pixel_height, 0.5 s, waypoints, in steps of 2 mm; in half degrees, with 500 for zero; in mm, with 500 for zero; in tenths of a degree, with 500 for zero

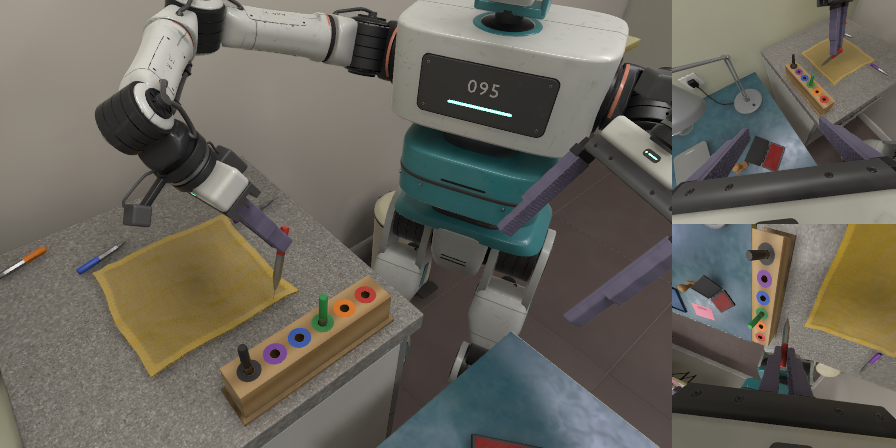R -86 476 487, 49 86 16, -66 24 72, 12. L 230 392 359, -59 79 -15, -24 0 97, 128. Base. Camera 1517, 0 68 74, 100 0 0

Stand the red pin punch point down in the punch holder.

R359245524550537468488 L541264562500500500500 B500500500
